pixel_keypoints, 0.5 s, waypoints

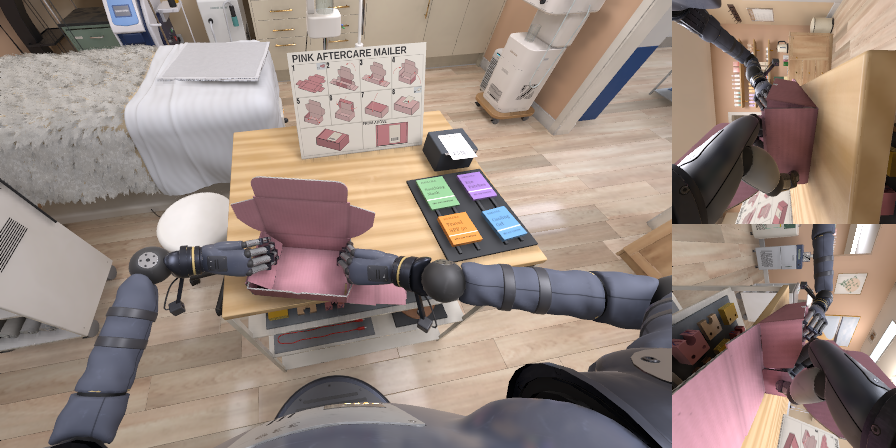R 38 85 635, -26 -22 94, -96 14 -23, 0, tips 13 42 124, 19 54 125, 3 54 125, -12 54 122, -27 51 109. L -171 72 644, 48 -20 85, -87 -15 46, 39, tips 15 -18 124, 21 -77 126, 4 -68 125, -13 -67 122, -28 -68 109. Base. Head -8 54. Camera 1482, 0 -59 -81

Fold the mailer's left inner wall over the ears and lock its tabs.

R534584503519552503511554503t507533482i501481492m501492496r501492496l500500500 L389570496422542491431545517t502474493i500514497m500507497r500501500l501500500 B500500500 E502498
